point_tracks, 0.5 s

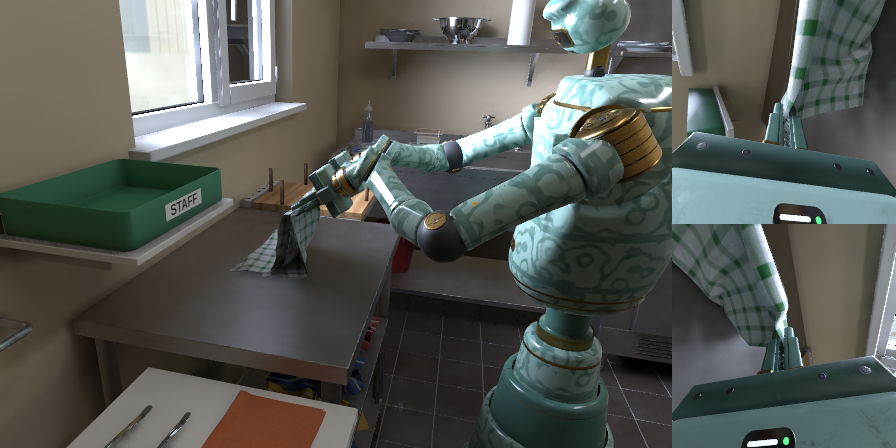R -47 -89 1299, -82 43 37, -51 -84 -15, 4. L -90 -36 1148, -82 43 38, 52 84 16, 5. Base. Camera 1413, 3 -94 -34
0: (354.8, 168.7, 1.255)
1: (319.8, 193.6, 1.301)
2: (315.2, 186.1, 1.297)
10: (338.7, 184.7, 1.103)
11: (300.0, 212.3, 1.150)
12: (294.5, 203.5, 1.146)
base: (0.000, 0.000, 0.000)

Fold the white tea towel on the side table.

0: (370.8, 185.6, 1.259)
1: (334.0, 207.9, 1.304)
2: (330.2, 201.1, 1.300)
10: (357.2, 204.2, 1.107)
11: (316.7, 229.4, 1.154)
12: (311.3, 219.9, 1.149)
